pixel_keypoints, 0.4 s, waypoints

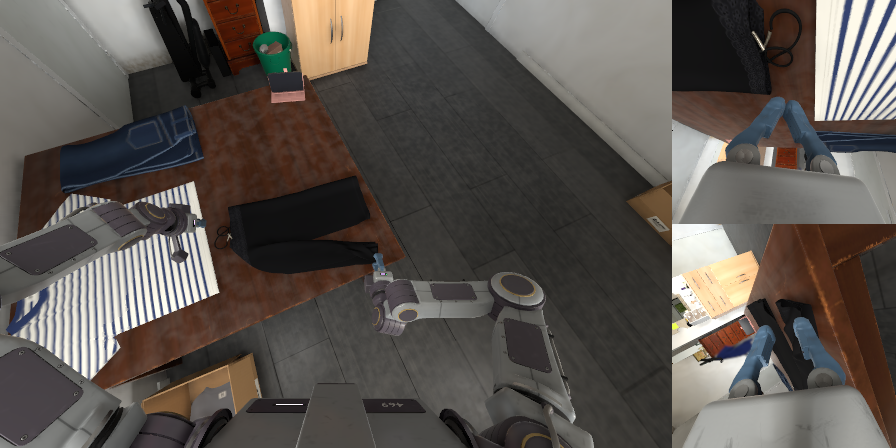R 123 113 658, 1 -59 80, -1 80 59, 22. L -387 -2 632, 2 2 100, -100 -6 3, 0. Base. Head 0 69. Camera 1324, 0 -36 -93

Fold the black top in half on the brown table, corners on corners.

R532570500528513496527533504 L330495500360497500367498500 B500500500 E500500
